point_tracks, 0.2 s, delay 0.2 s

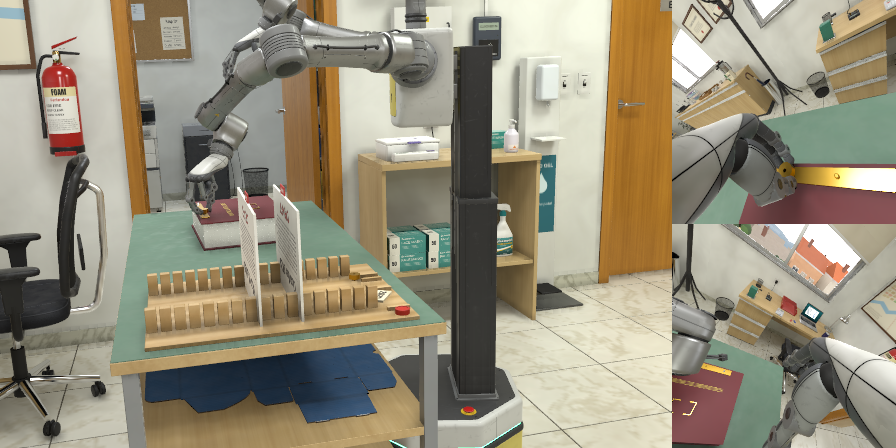R -258 -433 2124, 4 97 23, -100 3 5, 104, tips 9 -10 133, 25 112 135, 7 113 135, -11 113 131. L -361 -43 1947, 4 97 22, 65 -19 73, 16, tips 16 -33 134, 26 -64 135, 7 -67 135, -11 -46 60. Base. Camera 1333, -3 -97 -23
0: (245.0, 35.0, 2.097)
1: (268.4, 76.1, 2.121)
2: (226.9, 77.6, 2.127)
3: (0.009, -0.010, 0.133)
4: (0.025, 0.112, 0.135)
5: (0.007, 0.113, 0.135)
6: (-0.011, 0.113, 0.131)
10: (198.4, 163.3, 1.921)
11: (207.2, 206.0, 1.960)
12: (196.7, 208.4, 1.934)
13: (0.016, -0.033, 0.134)
14: (0.026, -0.064, 0.135)
15: (0.007, -0.067, 0.135)
16: (-0.011, -0.046, 0.060)
base: (0.000, 0.000, 0.000)

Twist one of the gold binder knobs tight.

0: (245.1, 34.9, 2.097)
1: (268.5, 76.0, 2.121)
2: (227.0, 77.6, 2.127)
10: (199.3, 163.0, 1.919)
11: (207.1, 206.7, 1.947)
12: (199.0, 207.0, 1.947)
13: (0.015, -0.039, 0.133)
14: (0.025, -0.060, 0.134)
15: (0.006, -0.064, 0.134)
